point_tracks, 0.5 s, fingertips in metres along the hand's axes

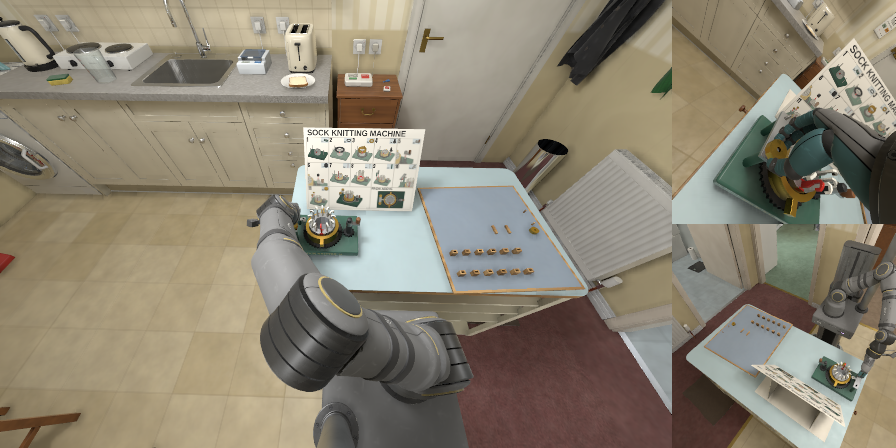R -133 3 708, -1 60 80, 14 -79 60, 21, tips 12 23 104, 21 57 105, 5 55 105. Base. Camera 698, 0 -59 -81
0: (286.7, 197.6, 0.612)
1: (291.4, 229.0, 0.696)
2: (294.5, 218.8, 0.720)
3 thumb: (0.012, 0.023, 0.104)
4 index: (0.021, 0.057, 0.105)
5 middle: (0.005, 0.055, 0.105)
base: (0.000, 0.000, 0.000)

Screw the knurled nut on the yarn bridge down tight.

0: (285.2, 197.7, 0.609)
1: (288.8, 225.6, 0.702)
2: (295.8, 221.5, 0.711)
3 thumb: (0.015, 0.035, 0.101)
4 index: (0.019, 0.049, 0.104)
5 middle: (0.005, 0.050, 0.103)
